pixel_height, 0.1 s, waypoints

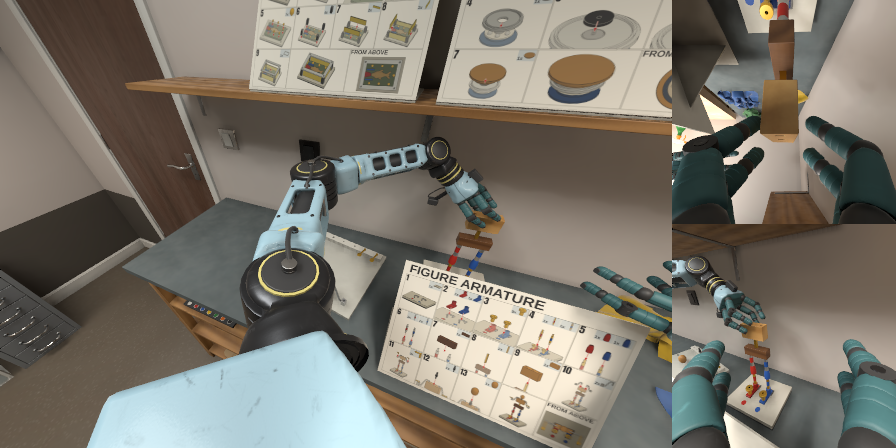R 512 316 245, -10 8 99, 100 0 10, 112, tips 19 -66 131, 19 66 131, -19 66 131, -19 -66 131. L 396 347 479, 73 62 -28, 37 -1 93, 41, tips 19 28 131, 19 -29 131, -19 -29 131, -19 28 131. Base. Head 72 38. Camera 652, 0 62 78, 100 0 0

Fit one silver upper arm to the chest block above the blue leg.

R632277338500501500500t500500500i500500500m500500500r500500500 L459203316459468517499t500501500i500500500m500500500r500501500 B500500500 E498500
